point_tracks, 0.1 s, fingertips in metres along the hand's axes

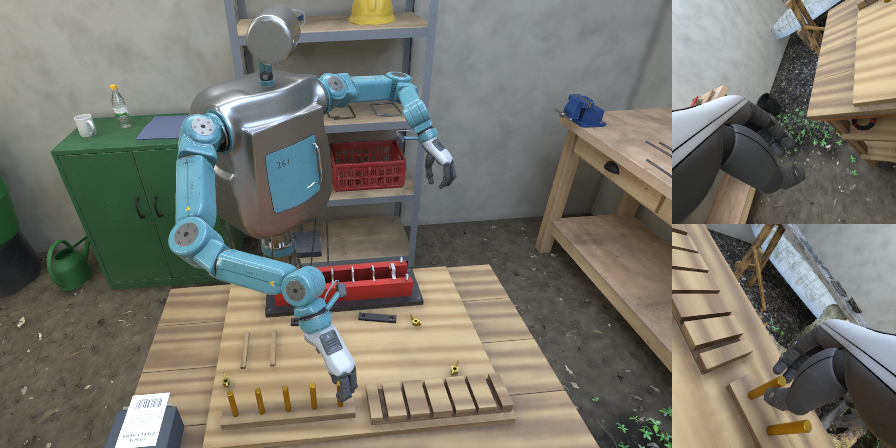R 8 327 870, 3 83 56, 50 47 -73, 18, tips 15 31 124, 21 64 125, 4 63 125. L 321 -132 1360, 3 83 56, -74 -36 57, 23, tips 15 -28 124, 22 -66 125, 5 -66 125. Base. Camera 1716, -3 -83 -56
0: (337.5, 344.1, 0.804)
1: (334.3, 377.0, 0.884)
2: (343.7, 390.9, 0.857)
3 thumb: (0.015, 0.031, 0.124)
4 index: (0.021, 0.064, 0.125)
5 middle: (0.004, 0.063, 0.125)
10: (440.2, 146.2, 1.293)
11: (430.2, 179.2, 1.373)
12: (442.2, 183.3, 1.348)
13 thumb: (0.015, -0.028, 0.124)
14 index: (0.022, -0.066, 0.125)
15 middle: (0.005, -0.066, 0.125)
base: (0.000, 0.000, 0.000)

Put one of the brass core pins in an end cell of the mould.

0: (338.0, 345.9, 0.808)
1: (335.7, 379.9, 0.886)
2: (343.2, 391.0, 0.864)
3 thumb: (0.015, 0.035, 0.124)
4 index: (0.021, 0.060, 0.125)
5 middle: (0.004, 0.058, 0.125)
10: (440.1, 146.1, 1.293)
11: (430.1, 179.2, 1.373)
12: (442.2, 183.3, 1.348)
13 thumb: (0.015, -0.028, 0.125)
15 middle: (0.005, -0.067, 0.125)
